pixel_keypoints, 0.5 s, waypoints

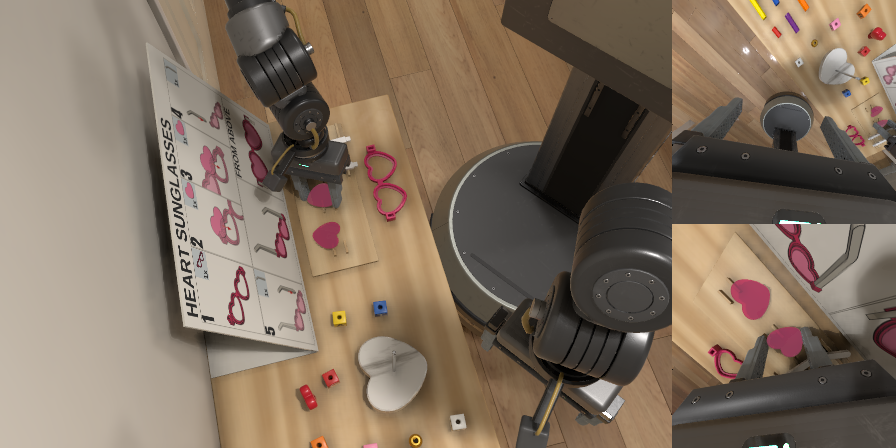R -26 -47 1072, 13 57 81, -93 -20 30, 47. L 216 163 690, 8 40 91, -75 -58 32, 110. Base. Camera 1762, -8 -40 -91

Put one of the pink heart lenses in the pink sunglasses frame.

R477380474507444488470457469 L726689500 B500500500
